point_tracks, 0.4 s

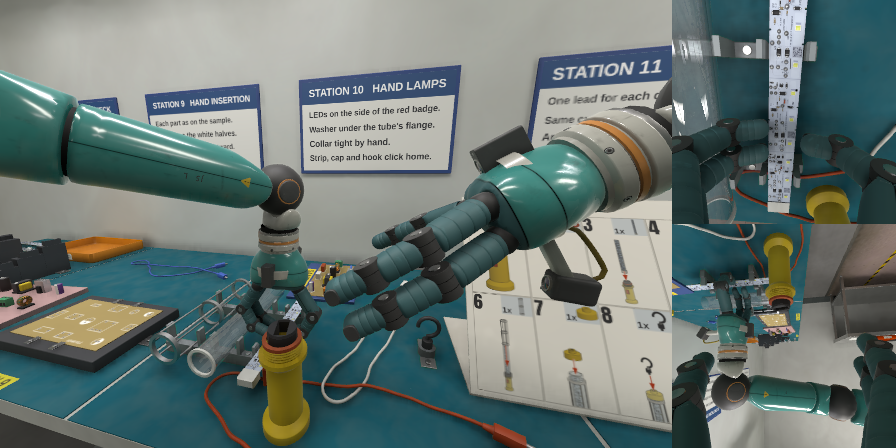R 35 32 209, -83 44 35, -29 19 -94, 126, tips 0 -75 145, 12 74 147, -12 74 147. L -92 180 394, -4 98 21, 97 9 -22, 25, tips 0 22 130, 12 -20 131, -12 -20 131. Base. Camera 283, 0 -98 -20
0: (527.2, 194.0, 0.168)
1: (383.2, 238.9, 0.278)
2: (357.8, 302.1, 0.141)
3: (0.000, -0.075, 0.145)
4: (0.012, 0.074, 0.147)
5: (-0.012, 0.074, 0.147)
10: (278.4, 263.7, 0.369)
11: (291.9, 335.3, 0.389)
12: (266.5, 330.2, 0.399)
13: (0.000, 0.022, 0.130)
14: (0.012, -0.020, 0.131)
15: (-0.012, -0.020, 0.131)
base: (0.000, 0.000, 0.000)

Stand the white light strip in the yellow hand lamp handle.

0: (527.2, 194.3, 0.168)
1: (383.3, 239.0, 0.278)
2: (357.9, 302.2, 0.141)
10: (278.1, 265.7, 0.369)
11: (289.1, 336.5, 0.391)
12: (268.5, 332.3, 0.398)
13: (0.000, 0.017, 0.130)
14: (0.012, -0.015, 0.131)
15: (-0.012, -0.015, 0.131)
